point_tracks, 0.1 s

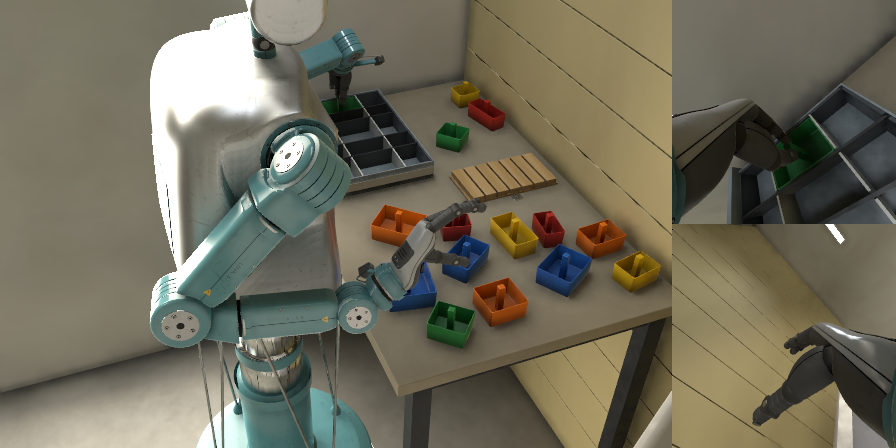R 218 17 1273, 95 -14 29, 7 -80 -60, 96, tips 15 -12 123, 21 106 124, 4 106 125. L 12 -339 2086, 2 80 60, 34 56 -76, 1, tips 15 -36 124, 16 -59 125, 7 -45 63. Base. Camera 1107, -3 -78 -62
0: (400.4, 244.0, 1.238)
1: (461.8, 260.5, 1.307)
2: (473.8, 204.7, 1.238)
3: (0.015, -0.012, 0.123)
4: (0.021, 0.106, 0.124)
5: (0.004, 0.106, 0.125)
10: (338.4, 56.1, 2.014)
11: (340.6, 99.2, 2.078)
12: (338.0, 95.7, 2.094)
13: (0.015, -0.036, 0.124)
14: (0.016, -0.059, 0.125)
15: (0.007, -0.045, 0.063)
base: (0.000, 0.000, 0.000)

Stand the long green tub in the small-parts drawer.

0: (400.4, 244.1, 1.237)
1: (461.8, 260.6, 1.307)
2: (473.8, 204.7, 1.238)
10: (338.3, 56.0, 2.014)
11: (340.5, 99.0, 2.078)
12: (338.0, 95.8, 2.093)
13: (0.015, -0.035, 0.124)
14: (0.016, -0.058, 0.125)
15: (0.007, -0.045, 0.062)
